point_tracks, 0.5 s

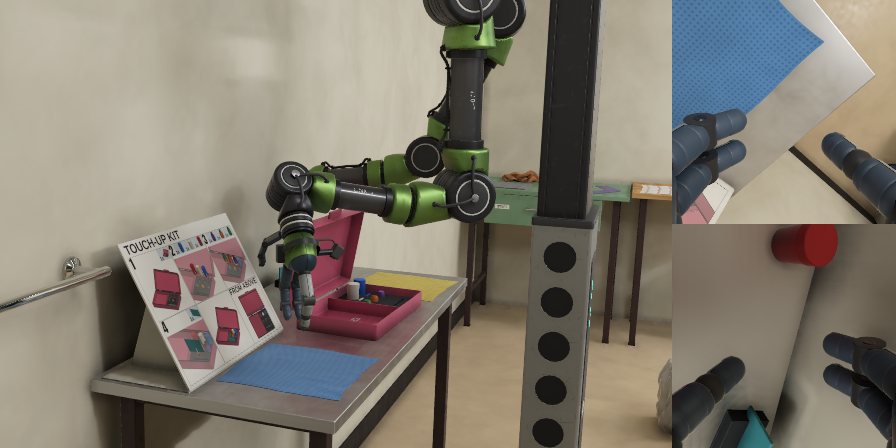R -161 112 2147, -52 82 23, -85 -51 -11, 51, tips 0 -35 145, 12 34 147, -12 34 147. L -67 165 1465, -2 98 18, 33 17 -93, 50, tips 0 34 145, 12 -33 147, -12 -33 147. Base. Camera 1418, 2 -99 -17
0: (297.4, 228.2, 2.120)
1: (285.7, 272.4, 2.151)
2: (262.4, 258.7, 2.143)
3: (0.000, -0.035, 0.145)
4: (0.012, 0.034, 0.147)
5: (-0.012, 0.034, 0.147)
10: (298.4, 249.6, 1.443)
11: (303.5, 320.4, 1.432)
12: (292.2, 309.7, 1.497)
13: (0.000, 0.034, 0.145)
14: (0.012, -0.033, 0.147)
15: (-0.012, -0.033, 0.147)
base: (0.000, 0.000, 0.000)

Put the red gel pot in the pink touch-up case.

0: (275.0, 226.9, 2.053)
1: (260.9, 268.1, 2.105)
2: (241.7, 264.0, 2.050)
10: (298.4, 249.8, 1.443)
11: (303.4, 320.6, 1.432)
12: (292.1, 309.8, 1.497)
